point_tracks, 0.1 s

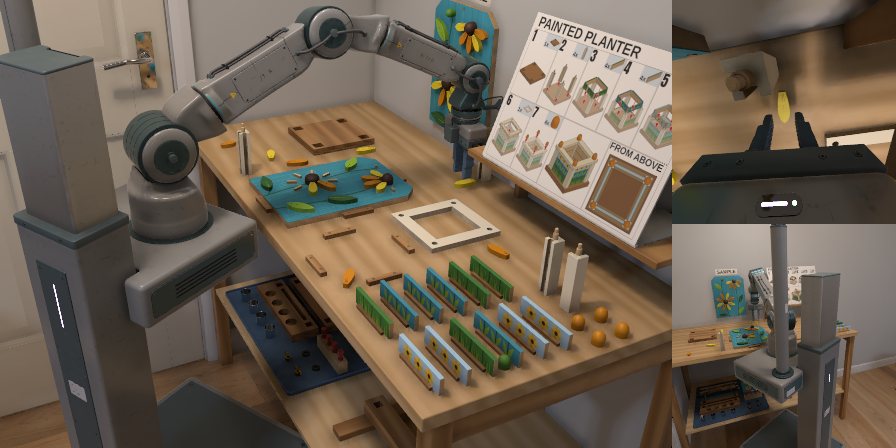R 290 -124 1684, 1 88 48, 36 44 -82, 31. Base. Camera 739, -1 -88 -48
0: (465.1, 119.4, 1.626)
1: (455.8, 164.6, 1.705)
2: (466.8, 173.1, 1.663)
base: (0.000, 0.000, 0.000)

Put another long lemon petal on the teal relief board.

0: (464.9, 121.5, 1.629)
1: (455.7, 166.6, 1.707)
2: (466.7, 175.1, 1.666)
